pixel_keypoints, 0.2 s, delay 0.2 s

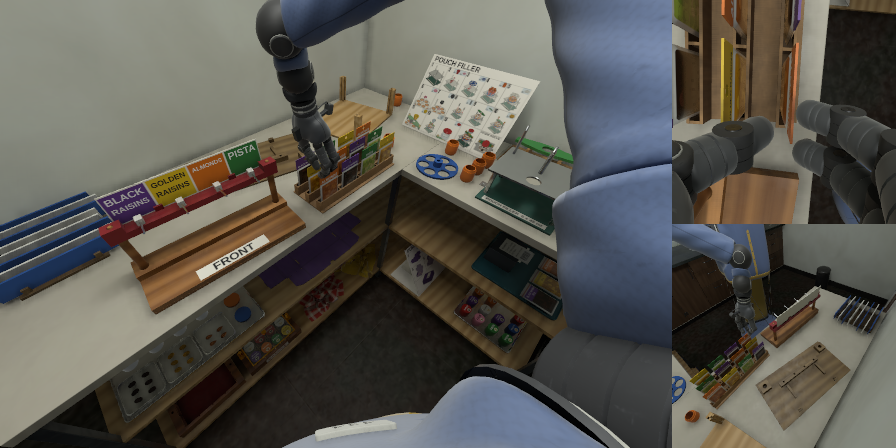R -45 -165 796, 15 58 80, 70 51 -50, 14, tips 0 -19 177, 15 18 178, -15 17 178. Base. Camera 634, 0 -68 -74

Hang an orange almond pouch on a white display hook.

R474362501481412499486417504t500500500i500500500m500500500 B500500500
